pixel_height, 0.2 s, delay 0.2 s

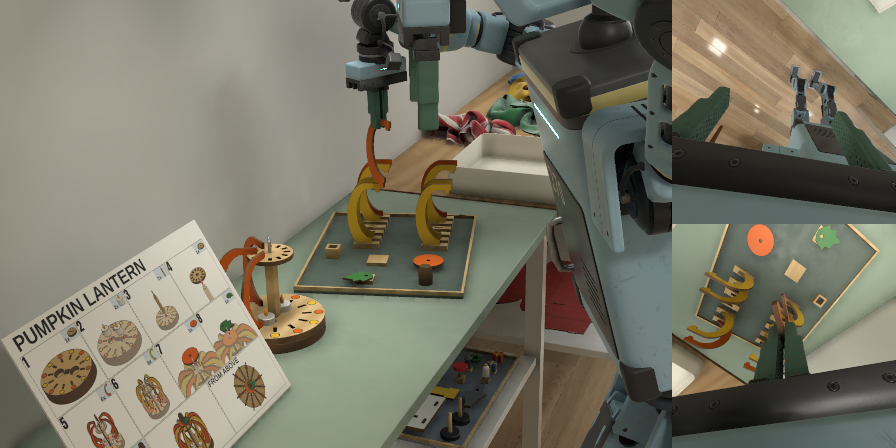R 58 525 1888, 2 100 0, -82 1 -57, 4. L 82 281 1075, 0 100 0, 0 0 100, 110. Base. Camera 812, -2 36 93, 100 5 0

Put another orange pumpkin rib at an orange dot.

R344146263501549500496 L422103531500500500500 B500500500
